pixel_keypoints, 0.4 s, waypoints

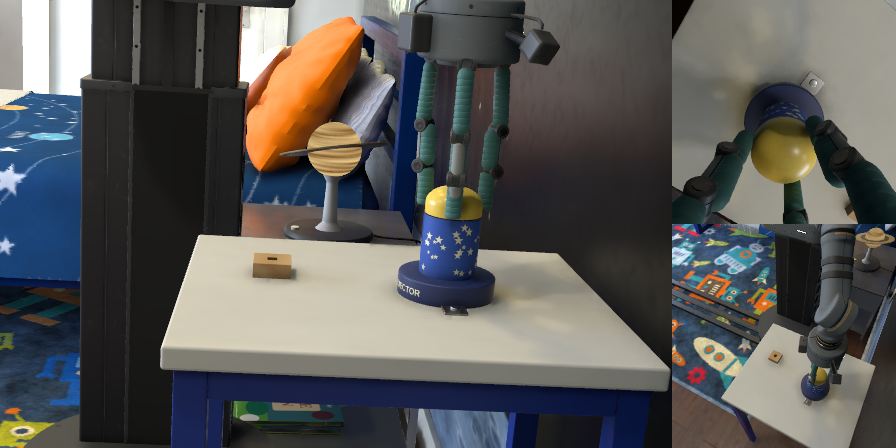R 120 -27 1000, -6 97 24, -14 23 -96, 54. Camera 308, 7 -97 -24

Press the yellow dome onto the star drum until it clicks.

R627299503617466499615486507
